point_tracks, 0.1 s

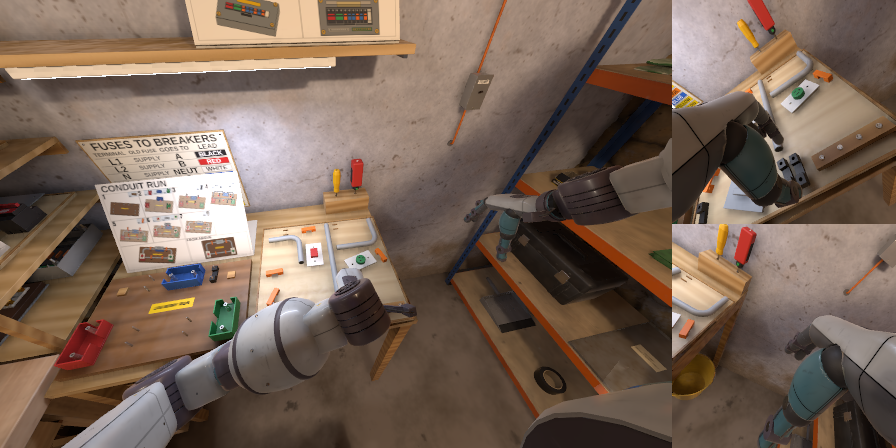R 416 30 624, 0 71 71, -14 -70 70, 119, tips 21 -14 152, 30 130 154, 6 130 155. L 42 218 617, 0 71 71, 15 70 -70, 42, tips 21 -15 153, 21 -101 154, 9 -54 93. Base. Head -8 45. Camera 1526, 0 -71 -71
0: (507.9, 200.3, 0.539)
1: (500.8, 253.7, 0.575)
2: (470.5, 216.9, 0.673)
3: (0.021, -0.014, 0.152)
4: (0.030, 0.130, 0.154)
5: (0.006, 0.130, 0.155)
10: (352.7, 279.1, 0.532)
11: (352.5, 313.3, 0.595)
12: (348.0, 291.9, 0.639)
13: (0.021, -0.015, 0.153)
14: (0.021, -0.101, 0.154)
15: (0.009, -0.054, 0.093)
base: (0.000, 0.000, 0.000)
head: (-0.136, 0.784)

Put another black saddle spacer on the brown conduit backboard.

0: (508.0, 200.4, 0.540)
1: (500.8, 253.8, 0.576)
2: (470.5, 217.0, 0.673)
10: (352.7, 279.9, 0.535)
11: (352.5, 313.9, 0.598)
12: (348.0, 292.5, 0.641)
13: (0.021, -0.014, 0.153)
15: (0.009, -0.054, 0.092)
